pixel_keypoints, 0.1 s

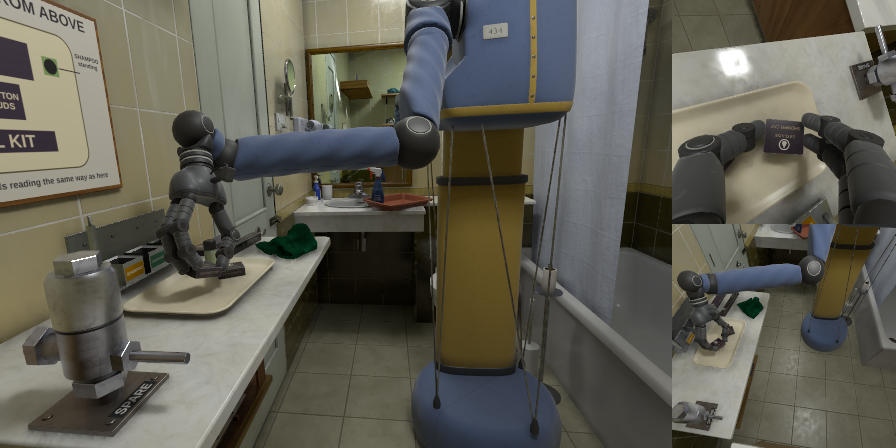R -230 65 654, 19 94 -27, -52 -14 -84, 47, tips 0 -35 176, 15 32 178, -15 36 178. Base. Camera 254, -4 -98 -21

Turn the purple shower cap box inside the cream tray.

R353463476377558485355559498t500503499i500500500m500496499 B500500500
